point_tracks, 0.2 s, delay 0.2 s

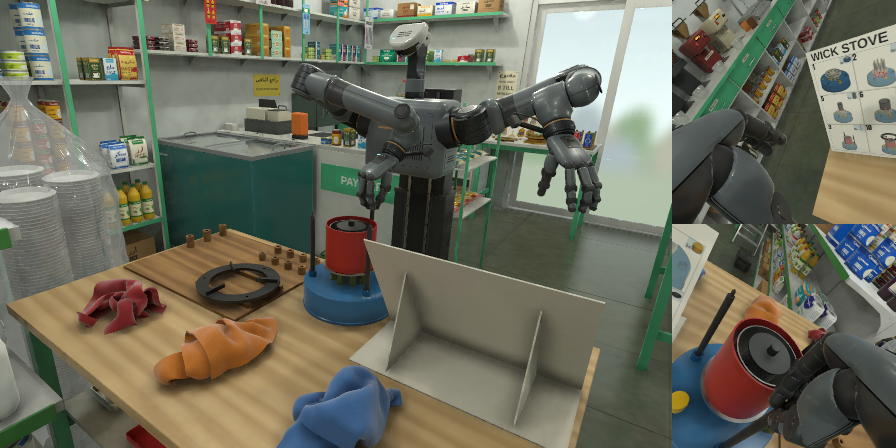R 101 -52 1145, -8 95 31, -83 10 -54, 1, tips 17 37 123, 24 54 125, 6 56 124, -14 42 57. L 484 -57 935, -2 94 33, -18 -33 93, 96, tips 17 13 122, 29 -106 123, 6 -107 125, -18 -107 121. Camera 579, 2 -94 -33
0: (378.0, 158.6, 1.108)
1: (376.1, 203.2, 1.150)
2: (369.8, 203.8, 1.139)
3: (0.017, 0.037, 0.123)
4: (0.024, 0.054, 0.125)
5: (0.006, 0.056, 0.124)
6: (-0.014, 0.042, 0.057)
10: (568.7, 141.4, 0.895)
11: (541.1, 190.2, 0.989)
12: (576.6, 204.6, 0.881)
13: (0.017, 0.013, 0.122)
14: (0.029, -0.106, 0.123)
15: (0.006, -0.107, 0.125)
16: (-0.018, -0.107, 0.121)

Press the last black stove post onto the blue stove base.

0: (378.0, 161.9, 1.110)
1: (375.8, 206.2, 1.152)
2: (369.9, 206.8, 1.142)
3: (0.020, 0.066, 0.109)
4: (0.023, 0.040, 0.118)
5: (0.006, 0.041, 0.116)
6: (-0.013, 0.042, 0.057)
10: (568.7, 141.4, 0.895)
11: (541.1, 190.1, 0.989)
12: (576.6, 204.6, 0.881)
